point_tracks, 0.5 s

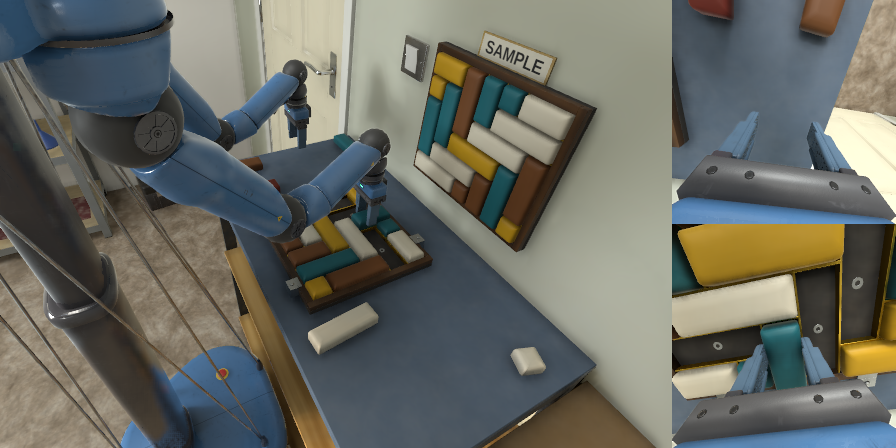R 85 -26 1074, -4 75 66, -47 -60 65, 48. L -132 -288 1298, -4 75 66, -45 -60 66, 69. Base. Camera 741, 4 -75 -66
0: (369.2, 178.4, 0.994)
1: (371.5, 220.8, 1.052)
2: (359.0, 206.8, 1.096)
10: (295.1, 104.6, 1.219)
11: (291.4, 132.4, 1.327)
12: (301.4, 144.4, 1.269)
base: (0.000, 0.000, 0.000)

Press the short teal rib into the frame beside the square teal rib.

0: (368.0, 186.3, 1.008)
1: (369.4, 226.6, 1.069)
2: (358.9, 214.5, 1.106)
10: (295.0, 104.6, 1.219)
11: (291.3, 132.4, 1.327)
12: (301.3, 144.4, 1.269)
